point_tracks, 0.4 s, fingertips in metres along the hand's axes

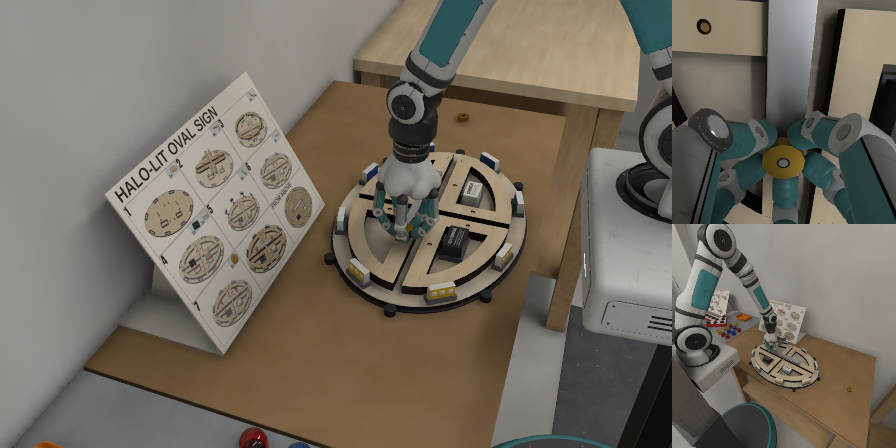R 123 6 1205, 1 80 60, 32 57 -76, 25, tips 0 -21 147, 18 -7 147, 12 16 147, -11 16 147, -19 -6 147. Base. Camera 786, -1 -80 -60
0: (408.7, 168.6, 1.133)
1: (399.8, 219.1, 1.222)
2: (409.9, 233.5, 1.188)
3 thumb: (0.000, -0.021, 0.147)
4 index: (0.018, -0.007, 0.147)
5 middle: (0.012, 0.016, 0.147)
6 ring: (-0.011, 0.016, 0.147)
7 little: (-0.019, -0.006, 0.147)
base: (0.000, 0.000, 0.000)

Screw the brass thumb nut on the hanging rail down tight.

0: (408.9, 168.7, 1.133)
1: (408.3, 222.3, 1.214)
2: (401.6, 230.3, 1.196)
3 thumb: (0.000, -0.010, 0.143)
4 index: (0.005, -0.001, 0.140)
5 middle: (0.003, 0.004, 0.140)
6 ring: (-0.003, 0.004, 0.140)
7 little: (-0.007, -0.003, 0.140)
